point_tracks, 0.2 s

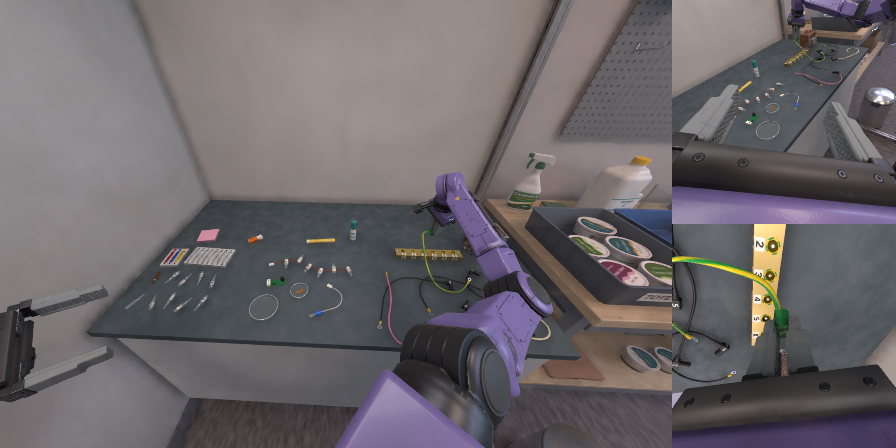R 368 17 828, 13 62 78, -29 -72 62, 13. L -369 152 346, 79 -21 58, 53 73 -44, 94. Base. Camera 658, 0 -80 -60
0: (442.4, 205.5, 0.735)
1: (437.0, 230.8, 0.818)
2: (432.0, 224.3, 0.838)
10: (-40.3, 366.9, 0.276)
11: (98.4, 357.9, 0.321)
12: (94.4, 289.6, 0.371)
base: (0.000, 0.000, 0.000)

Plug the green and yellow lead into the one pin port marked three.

0: (430.1, 212.4, 0.774)
1: (429.7, 237.3, 0.848)
2: (424.8, 232.9, 0.867)
10: (-40.2, 366.8, 0.276)
11: (98.4, 357.9, 0.321)
12: (94.5, 289.6, 0.371)
